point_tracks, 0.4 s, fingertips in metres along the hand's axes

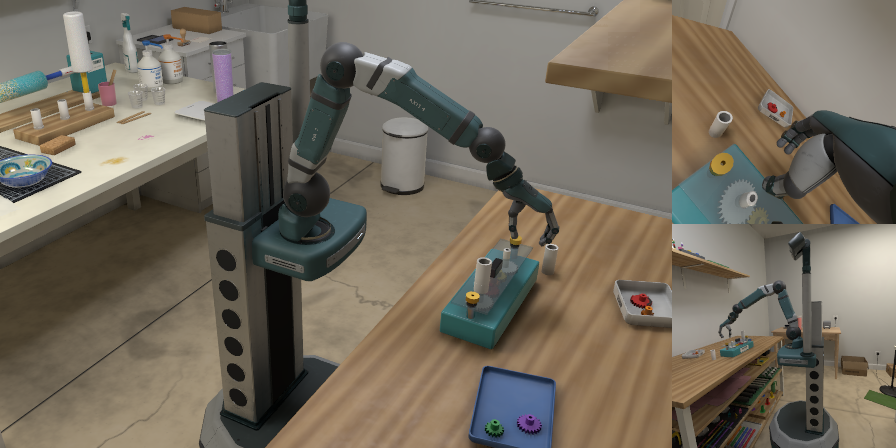R 431 27 1559, 0 88 48, 93 18 -32, 46, tips 15 16 124, 24 77 125, 6 77 125. Base. Camera 925, 0 -88 -48
0: (535.8, 186.5, 1.501)
1: (513.2, 232.4, 1.569)
2: (543.3, 237.8, 1.548)
3 thumb: (0.015, 0.016, 0.124)
4 index: (0.024, 0.077, 0.125)
5 middle: (0.006, 0.077, 0.125)
base: (0.000, 0.000, 0.000)

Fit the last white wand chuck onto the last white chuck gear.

0: (556.3, 183.8, 1.577)
1: (533.8, 228.7, 1.641)
2: (563.0, 231.7, 1.628)
